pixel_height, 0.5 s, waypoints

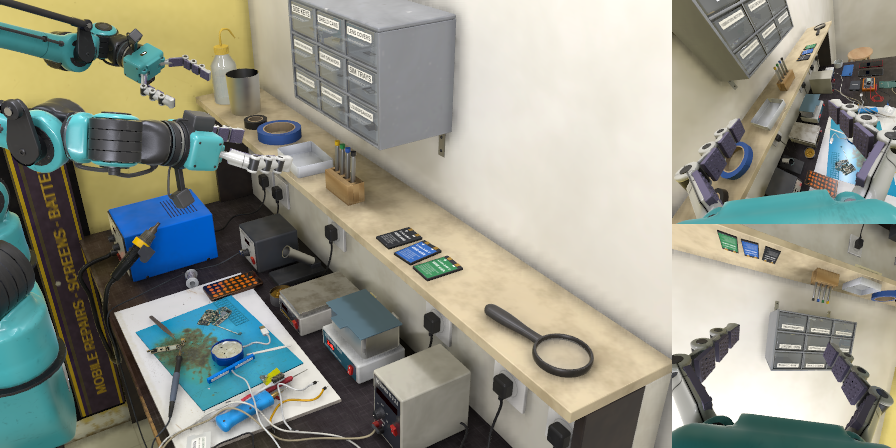R -130 431 1029, 69 35 64, -65 -8 75, 116. L -339 484 1510, 84 36 -42, -50 19 -84, 116. Camera 1035, -2 48 87, 100 4 0

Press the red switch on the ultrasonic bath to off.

R271218478 L199141426500500500500
